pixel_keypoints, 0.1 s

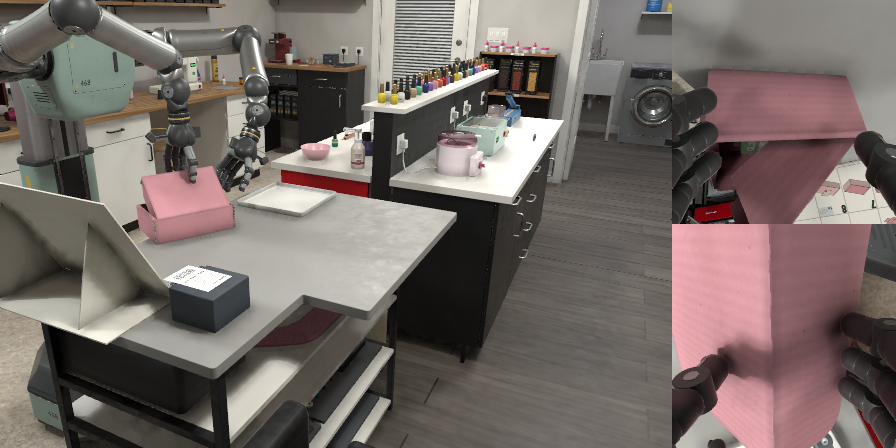R -429 -140 1581, 2 94 33, -64 -24 73, 72, tips 0 -45 145, 23 43 147, 0 44 146, -23 43 147. L -309 -116 1655, -30 94 -17, 69 9 -71, 87, tips 0 55 145, 23 -49 147, 0 -50 147, -23 -49 147. Base. Camera 588, 1 -93 -36

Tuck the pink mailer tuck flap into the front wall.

R345362500358430498341421502t500500500i500499500m500500500r500500500 L411384488406442492392440494t500496500i500505500m500506500r500504500 B500500500
